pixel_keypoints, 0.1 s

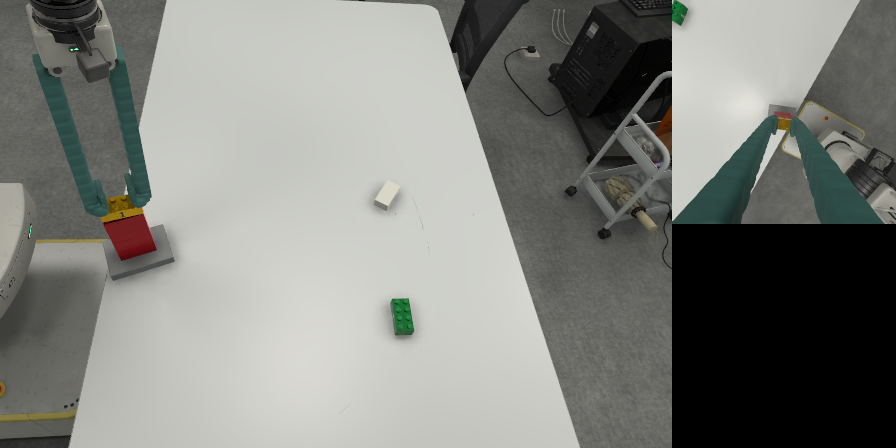R -345 -48 775, -18 58 80, -88 26 -39, 32. Camera 825, 10 -57 -82

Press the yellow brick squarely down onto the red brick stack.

R262388516300457517263472518
